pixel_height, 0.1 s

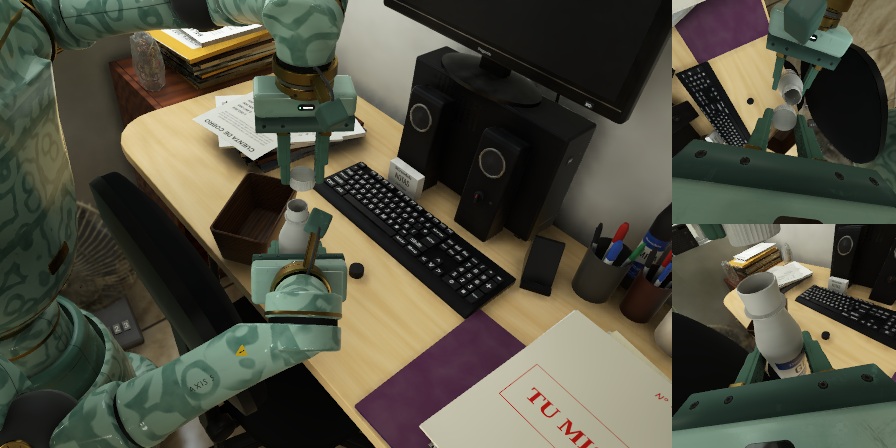R -20 543 525, -7 43 90, 100 1 8, 47. L -16 423 543, 0 100 0, -99 0 -13, 31. Camera 769, 4 68 73, 100 -6 0

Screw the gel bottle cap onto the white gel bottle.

R295248226500500500490 L293183342499494499490
